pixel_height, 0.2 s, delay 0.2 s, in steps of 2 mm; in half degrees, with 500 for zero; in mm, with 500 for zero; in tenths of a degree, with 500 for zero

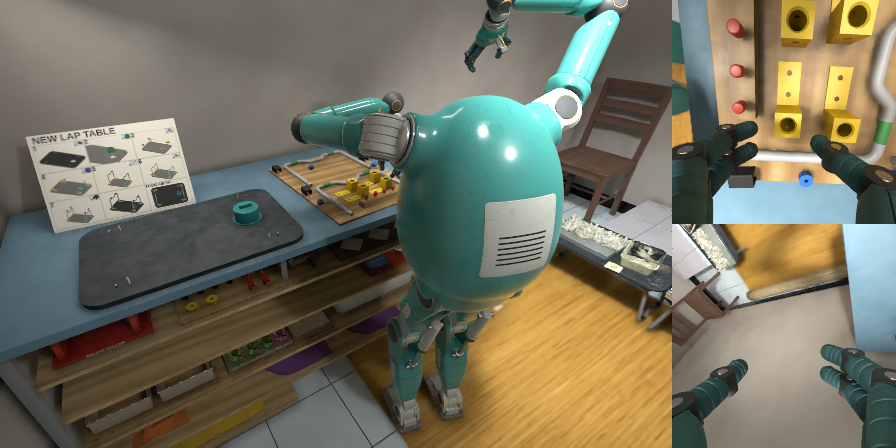R 472 178 1241, 20 74 65, -93 35 -11, 69, tips 0 -44 145, 12 43 147, -12 43 147. L 184 531 1191, 1 100 0, -56 1 83, 50, tips 0 34 146, 12 -33 147, -12 -33 147. Base. Camera 1466, -1 54 84, 100 1 0

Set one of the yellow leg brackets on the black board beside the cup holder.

R484059644500500500501t500500500i500500500m500500500 L385177452500499501487t500493500i500507500m500509500 B500500500
